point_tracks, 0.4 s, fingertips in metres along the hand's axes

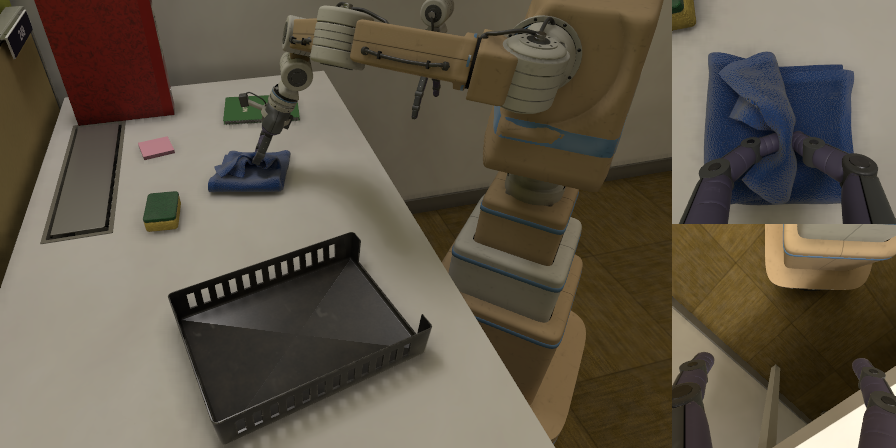R 238 -322 1332, 0 77 64, -50 55 -67, 126, tips 0 -74 146, 0 74 147. L -184 -154 1171, -44 69 58, 0 -65 76, 4, tips 0 12 144, 0 -8 143. Camera 672, 0 -77 -64
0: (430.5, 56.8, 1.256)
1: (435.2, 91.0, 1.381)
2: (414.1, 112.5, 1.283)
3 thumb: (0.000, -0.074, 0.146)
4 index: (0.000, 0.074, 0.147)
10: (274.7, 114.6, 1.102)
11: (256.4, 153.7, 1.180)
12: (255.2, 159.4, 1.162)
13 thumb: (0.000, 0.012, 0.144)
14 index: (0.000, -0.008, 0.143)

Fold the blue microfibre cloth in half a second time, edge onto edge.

0: (430.5, 56.8, 1.255)
1: (435.2, 91.0, 1.381)
2: (414.0, 112.6, 1.283)
10: (274.9, 115.3, 1.100)
11: (256.5, 154.9, 1.178)
12: (255.5, 159.6, 1.162)
13 thumb: (0.000, 0.005, 0.140)
14 index: (0.000, 0.002, 0.138)
